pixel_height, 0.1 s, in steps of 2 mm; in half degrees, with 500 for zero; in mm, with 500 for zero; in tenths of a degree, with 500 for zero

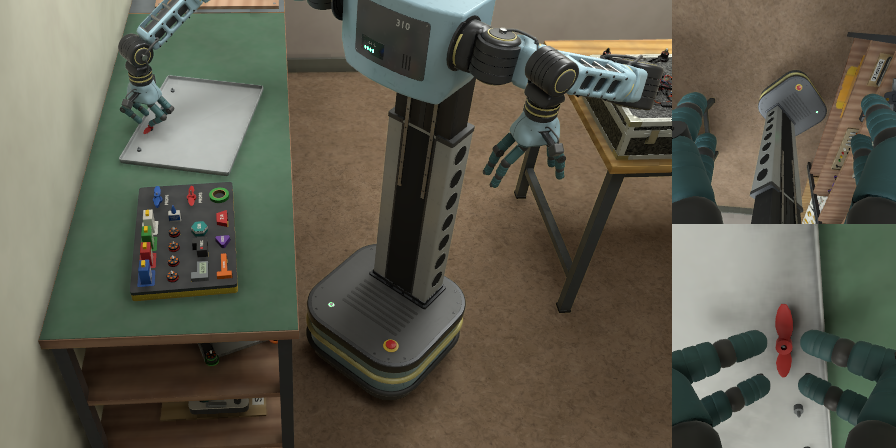R -467 1169 1584, 1 100 0, -95 1 32, 20, tips 19 -18 109, 19 18 109, -19 18 109, -19 -18 109. L 387 872 1058, 0 100 0, -98 0 -21, 112, tips 19 66 131, 19 -66 131, -19 -66 131, -19 66 131. Base. Camera 2046, 2 70 72, 100 -3 0

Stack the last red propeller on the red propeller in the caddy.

R149124435501501501499t500500500i500500500m500500500r500500501 L523170587 B500500500
